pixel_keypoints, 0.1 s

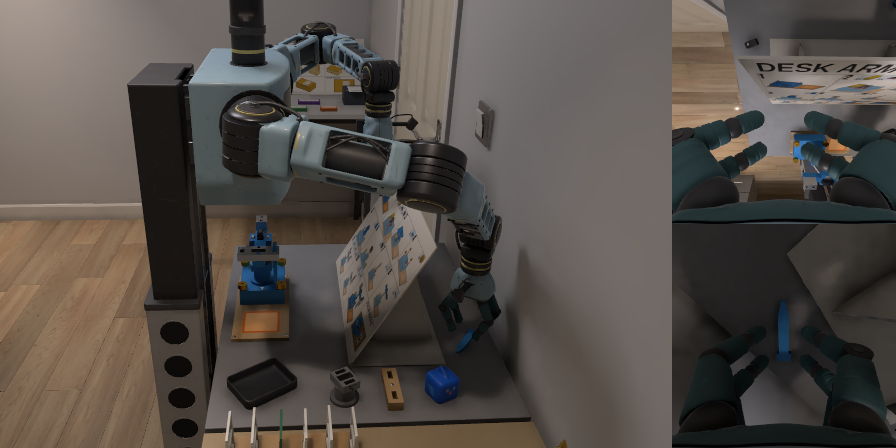R 272 209 1265, -2 90 43, -84 -25 48, 35, tips 19 -26 131, 19 25 131, -19 26 131, -19 -26 131. L 92 -125 1436, -2 90 43, 6 43 -90, 34, tips 18 25 109, 19 -25 110, -19 -25 110, -19 25 109. Base. Camera 1572, 2 -90 -43

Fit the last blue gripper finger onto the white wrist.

R636575500641656501619644499i500500500m500500500r500500500 L541345500539426498537412502t500500500i500500500m500501500r500500500 B500500500
